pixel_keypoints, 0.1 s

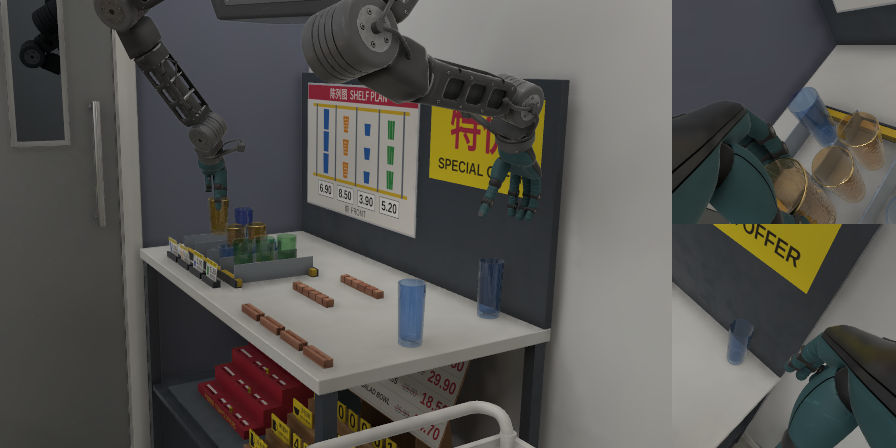R 293 -22 1342, -26 94 23, 65 -1 76, 96, tips 15 -12 123, 21 106 124, 4 106 125, -13 107 122. L -306 -55 1971, -1 98 20, 7 20 -98, 44, tips 15 -15 124, 23 -74 126, 6 -75 125, -10 -42 56. Base. Camera 519, 1 -98 -20

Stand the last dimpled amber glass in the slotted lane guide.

R683384500 L379426510379495514380490506t500481497i499508499m501509498r500499500 B500500500
